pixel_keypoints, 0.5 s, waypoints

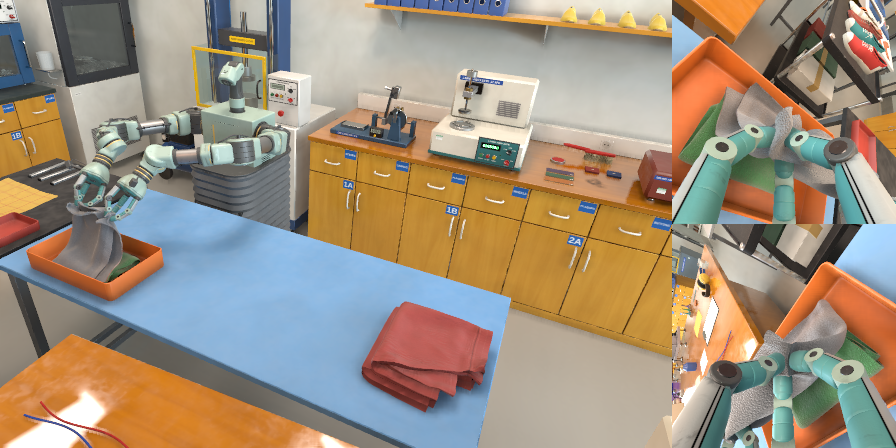R -848 -68 1527, -26 88 -40, 18 45 87, 5, tips 0 -6 145, 9 8 146, -13 6 145. L -723 -29 1477, -51 81 -31, -44 -55 -71, 6, tips 0 6 146, 9 -9 146, -12 -7 142. Base. Camera 940, 5 -87 -50

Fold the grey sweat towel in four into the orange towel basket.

R267433520249477522261486540t500528478i465477465m535481469 L305452520278494525292503539t500469476i462526462m527516478 B500501500
